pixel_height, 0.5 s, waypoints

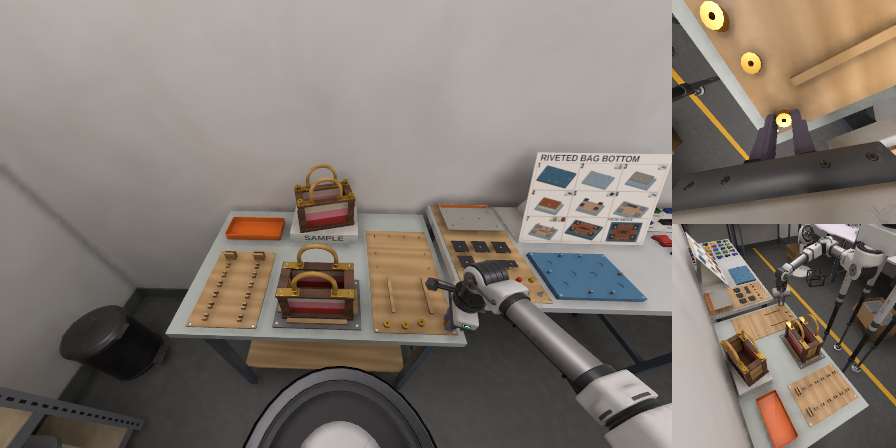R 313 648 275, 0 100 0, 27 0 96, 20. Base. Camera 665, 0 70 72, 100 0 0

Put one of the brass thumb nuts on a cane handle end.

R449317041500498500481 B500500500
